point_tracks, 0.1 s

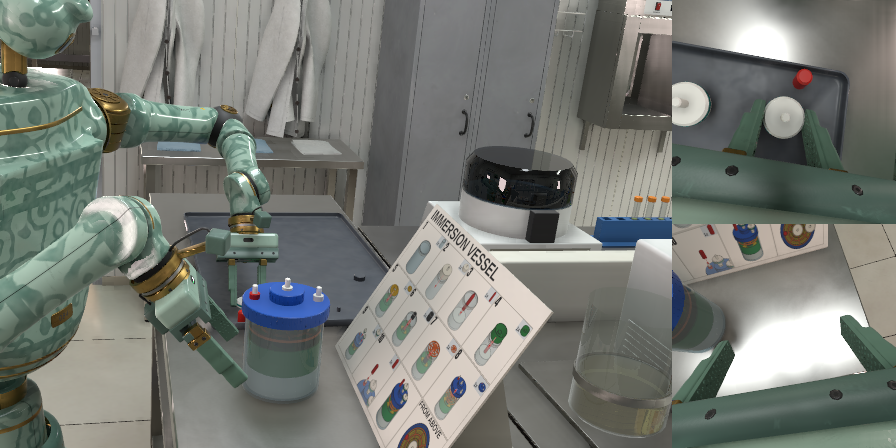R -131 159 1012, 56 73 38, 20 33 -92, 110. L -162 138 1478, 3 98 -22, -98 -2 -21, 38. Base. Camera 1522, 9 -95 -31
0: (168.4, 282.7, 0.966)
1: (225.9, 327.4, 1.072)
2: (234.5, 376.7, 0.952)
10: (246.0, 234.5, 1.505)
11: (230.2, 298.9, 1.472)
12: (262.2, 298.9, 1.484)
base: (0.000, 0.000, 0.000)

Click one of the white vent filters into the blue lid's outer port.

0: (168.3, 282.6, 0.966)
1: (225.8, 327.2, 1.072)
2: (234.4, 376.5, 0.952)
10: (246.1, 219.0, 1.494)
11: (234.3, 283.8, 1.462)
12: (261.0, 283.5, 1.474)
